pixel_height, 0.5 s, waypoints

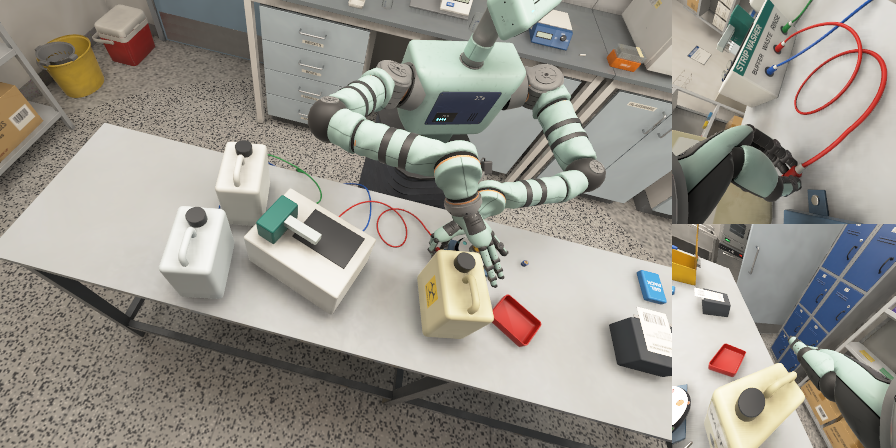R 348 596 332, 23 97 10, 39 0 -92, 25, tips 47 87 62, 22 121 81, 4 129 86. L 379 820 443, 11 98 -16, 91 -3 41, 10, tips 11 -26 105, 20 -47 106, 5 -50 105. Base. Camera 853, 9 85 52, 99 -11 0

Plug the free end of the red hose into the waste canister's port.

R469246256500500500501t500500500i500500499m500499500 L437248055504530505490t502485496i498509497m500506498 B500500500
